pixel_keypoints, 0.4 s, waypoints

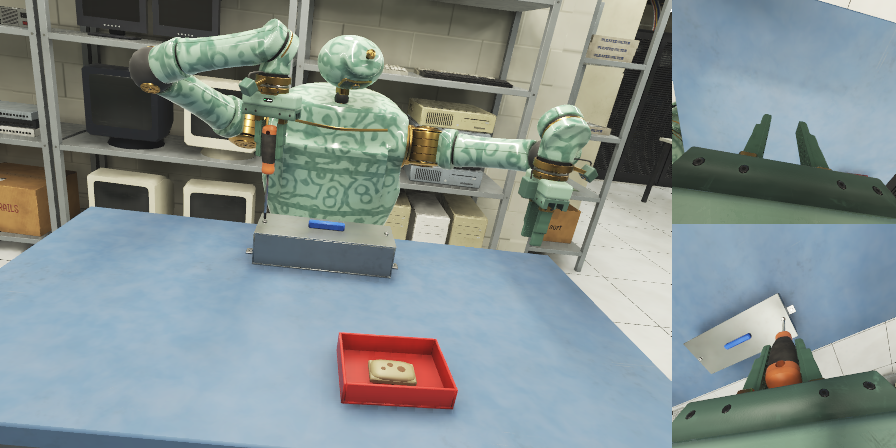R -139 -151 972, -11 93 36, -97 -18 17, 31. L 389 22 927, -12 92 37, -1 37 -93, 36. Base. Camera 463, 12 -92 -36

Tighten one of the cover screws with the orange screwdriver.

R435301499436389510427390488 L711429500 B500500500
